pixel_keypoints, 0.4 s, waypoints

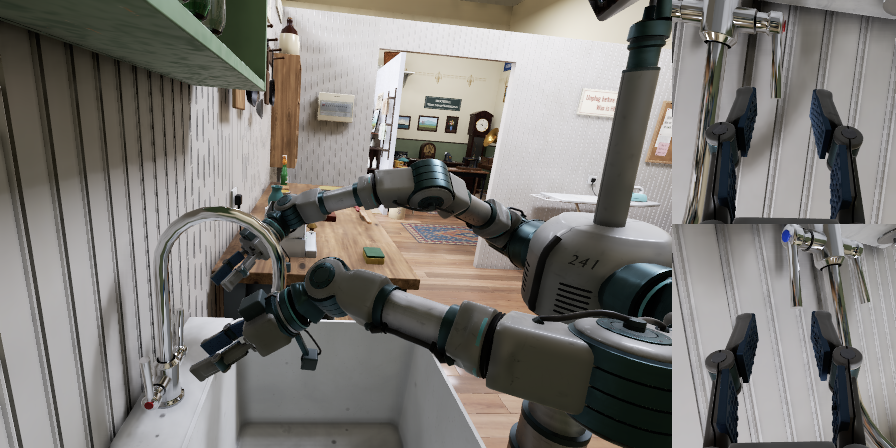R -235 117 738, -59 67 -44, 68 12 -72, 40. L -189 197 521, -86 50 14, 6 36 -93, 40. Base. Camera 1352, 8 -96 -27

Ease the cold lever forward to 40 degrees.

R409560476357608444371620450 L409670526328728517344683515 B500500500
